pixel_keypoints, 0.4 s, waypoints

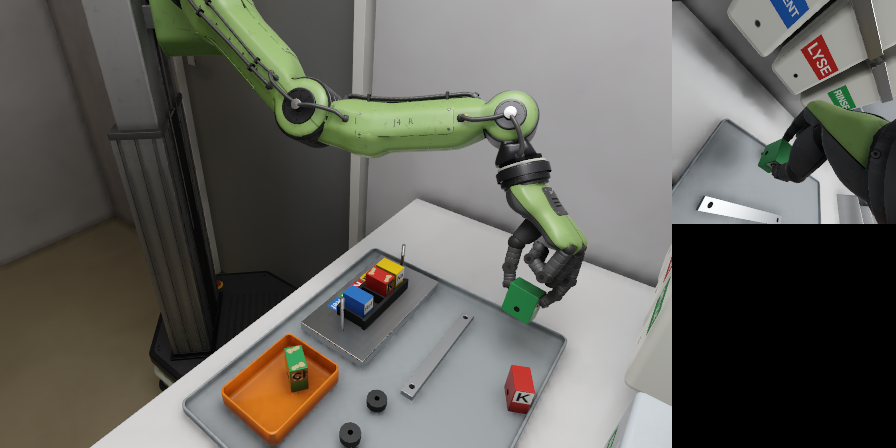R 257 86 598, -26 91 33, 67 42 -62, 22, tips 13 21 124, 16 70 126, 7 45 63, -10 43 56. Camera 537, 0 -83 -56

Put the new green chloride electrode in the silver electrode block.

R736449478686570472705584487t503522494i503477493m500500500r500500500
